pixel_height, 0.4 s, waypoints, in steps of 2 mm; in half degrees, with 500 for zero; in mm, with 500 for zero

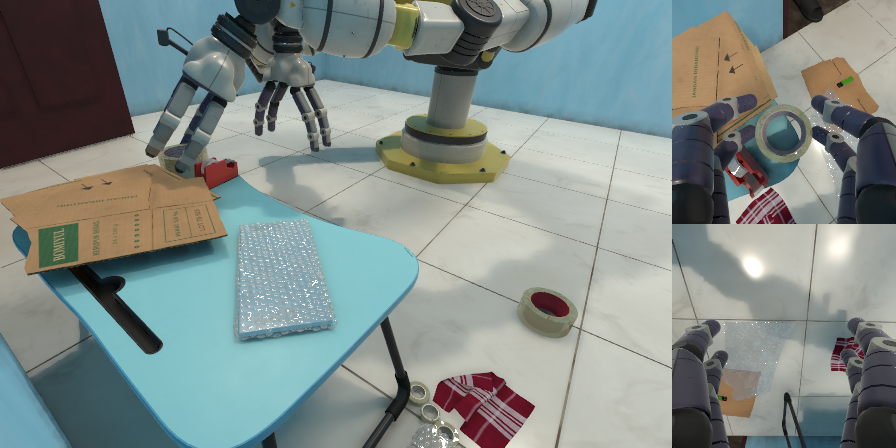R -130 349 1090, 0 100 0, 81 0 -58, 202, tips 29 -117 235, 29 116 235, -29 116 235, -29 -116 235. L -344 263 727, -57 80 -18, -29 0 96, 87, tips 29 56 235, 29 -56 235, -29 -61 235, -29 61 235. Camera 586, 2 53 85, 100 -3 0

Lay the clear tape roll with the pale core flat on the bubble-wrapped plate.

R291133119 L169136170500500500454t500487497i500517496m500521496r500479496
